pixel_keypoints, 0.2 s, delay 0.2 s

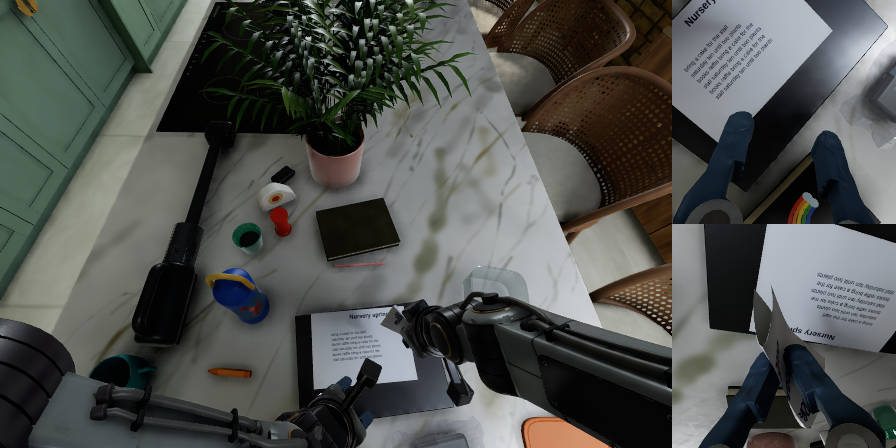R 134 189 511, -10 35 93, -83 49 -27, 2. L 28 282 460, 35 24 91, 56 72 -41, 42. Base. Camera 679, 0 -49 -87

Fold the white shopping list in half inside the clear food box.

R603655501580650502568664499 L487808502 B495500499
